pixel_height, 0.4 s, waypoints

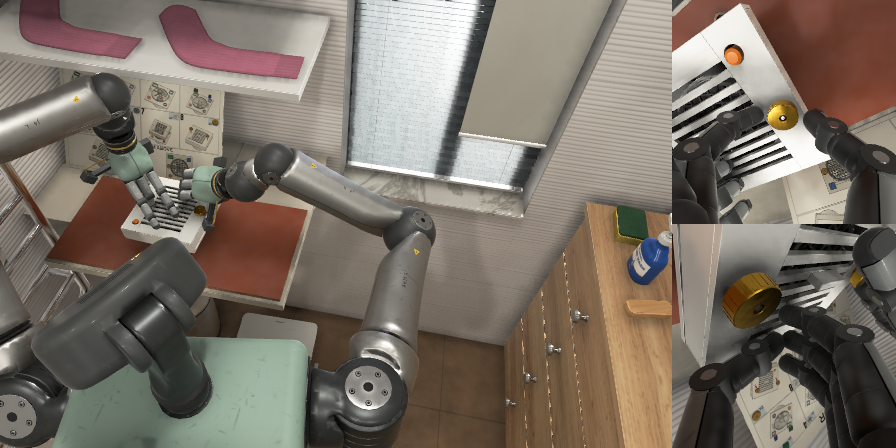R -298 818 764, -63 61 48, -77 -57 -29, 0, tips 0 -9 144, 23 5 147, 0 6 148, -23 1 146. L -402 820 742, 0 100 0, -67 0 74, 32, tips 0 25 145, 23 -102 129, 0 -24 146, -23 -100 131. Base. Camera 944, 2 77 63, 100 -2 0

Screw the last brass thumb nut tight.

R191189120500500499500t500503499i500497498m500497499r500501500 L142194124500496500492t500496500i500500500m500505500r500498498 B500500500
